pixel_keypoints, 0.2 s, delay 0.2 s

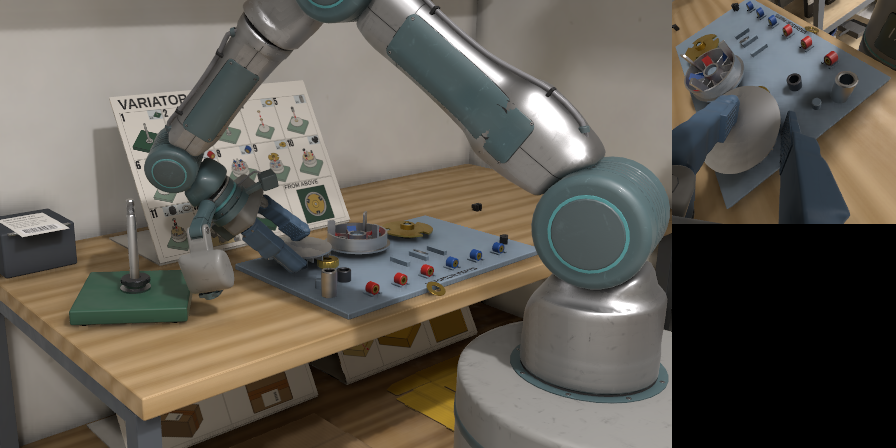R -64 58 1288, 67 61 42, -12 65 -75, 54. Base. Camera 460, 1 -96 -28

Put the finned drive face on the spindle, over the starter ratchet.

R403471497461522493454563500
